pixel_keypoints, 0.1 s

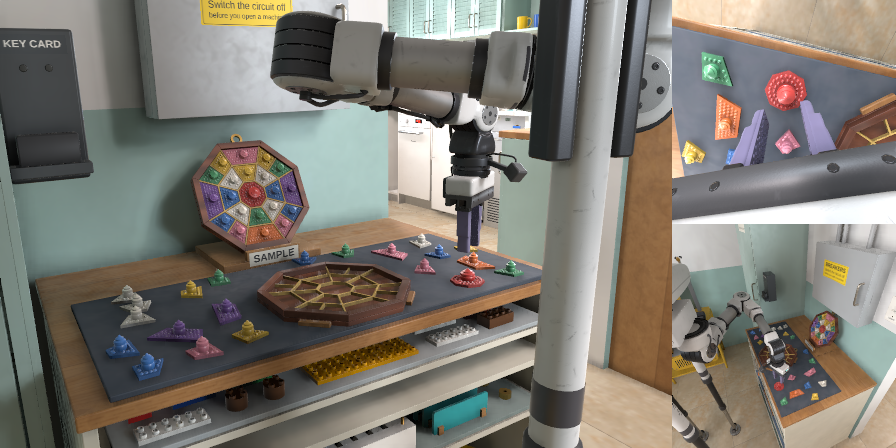R 233 32 1010, 2 97 24, -55 21 -81, 36. Base. Camera 365, -3 -97 -24

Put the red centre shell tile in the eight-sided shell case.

R632440500634534501624546501
